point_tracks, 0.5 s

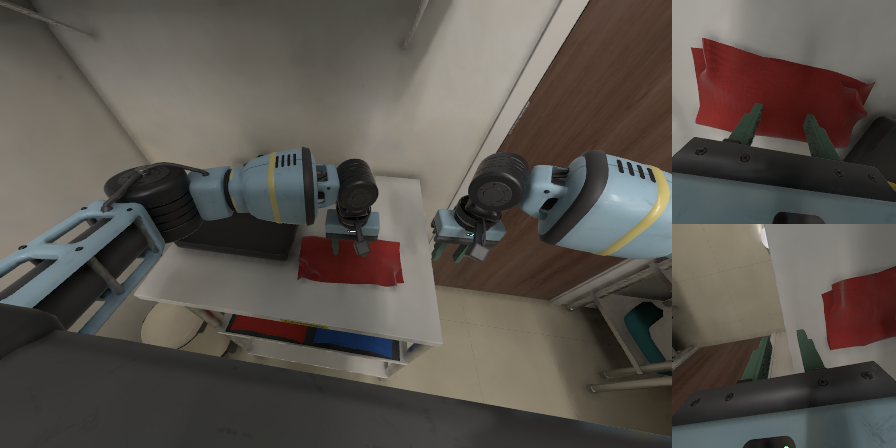R 248 71 502, -1 65 76, -99 -9 7, 36. L 35 65 558, 0 65 76, -100 -7 6, 59. Base. Head 8 50. Camera 518, 0 -65 -76
0: (470.5, 218.9, 0.411)
1: (458.5, 255.7, 0.500)
2: (432.8, 253.3, 0.504)
10: (351.8, 217.1, 0.466)
11: (333.3, 248.1, 0.560)
12: (364.9, 250.4, 0.555)
base: (0.000, 0.000, 0.000)
head: (0.146, 0.867)

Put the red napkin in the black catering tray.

10: (351.9, 224.8, 0.483)
11: (334.1, 253.7, 0.577)
12: (364.4, 255.4, 0.574)
